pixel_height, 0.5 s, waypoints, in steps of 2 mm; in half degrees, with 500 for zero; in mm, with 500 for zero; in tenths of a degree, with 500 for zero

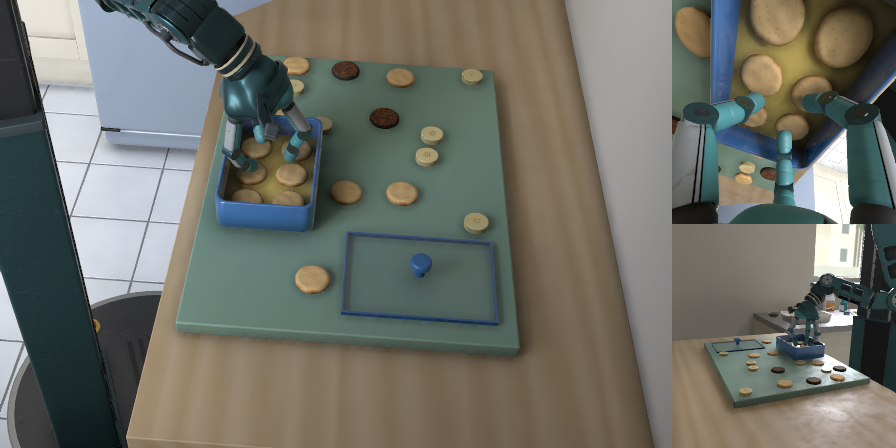R -61 861 974, 12 99 9, -97 10 23, 45, tips 0 -32 153, 26 15 152, -27 15 152. Base. Camera 1829, 3 72 70, 100 -4 0

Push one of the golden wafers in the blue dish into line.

R266146485501500500503i504502501m500500500 B500500500
